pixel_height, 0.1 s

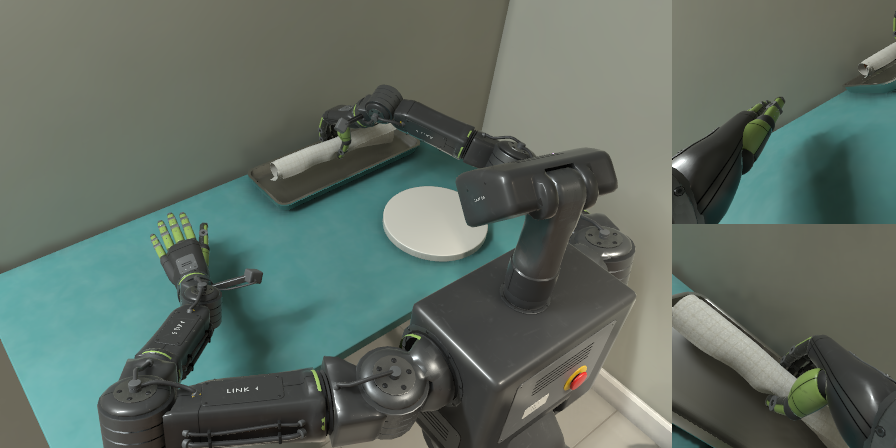R 20 917 1288, -12 99 12, -67 -17 72, 34, tips 17 18 125, 21 67 126, 3 65 125, -13 63 123, -28 61 109. L -247 940 906, -10 81 58, 42 56 -71, 29, tips 56 -104 74, 27 -144 97, 4 -153 102, -18 -145 97, -40 -123 85. Base. Camera 974, 2 67 74, 100 -3 0

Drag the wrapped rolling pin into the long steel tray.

R333151042500500500485t499520496i500489497m500496498r500496499l500500500 L196264034500500500501t501500500i501500500m500500500r500501501l500500500 B500500500
